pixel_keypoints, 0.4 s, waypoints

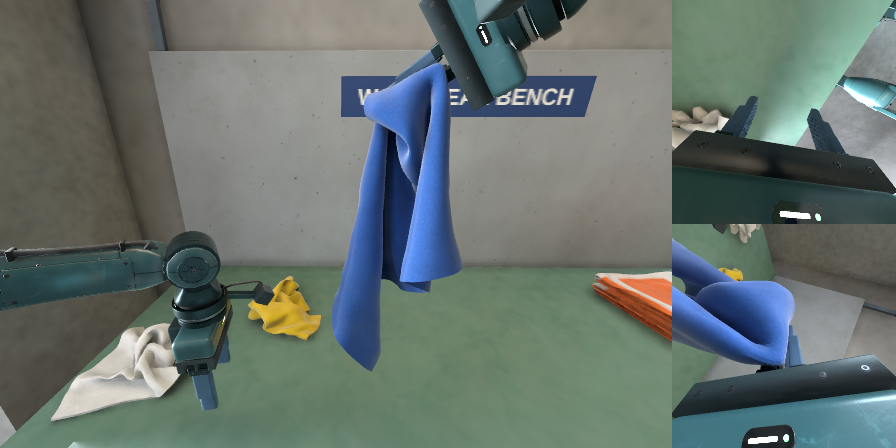R 70 -152 317, -65 23 73, -60 -75 -29, 5. L -189 241 416, -1 94 35, 16 34 -93, 70. Base. Head 0 20. Camera 1325, 0 -94 -34

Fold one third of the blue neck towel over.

R666191497561321496552300500 L368632500 B501433499 E500501
